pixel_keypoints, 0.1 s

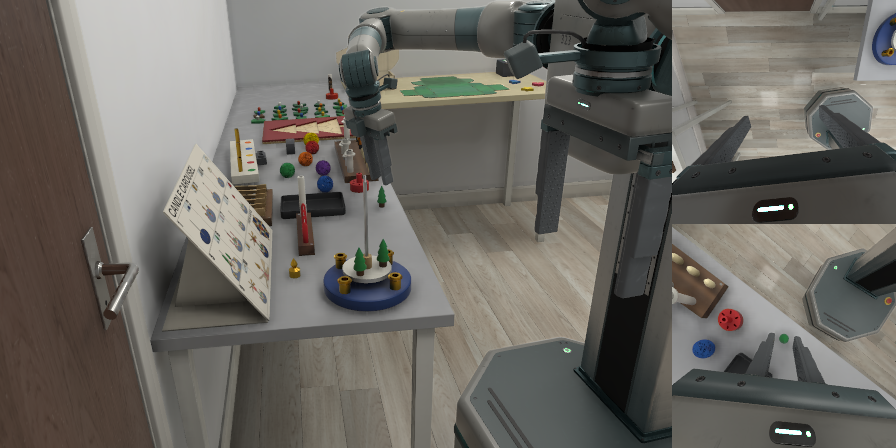R 106 -112 1329, 22 82 52, 56 33 -76, 35. L 254 26 584, 4 91 42, -22 -40 89, 128. Base. Camera 541, -4 -91 -42

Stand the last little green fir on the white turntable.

R534369504537433503551442504 L763367500706493500795590500 B500500500
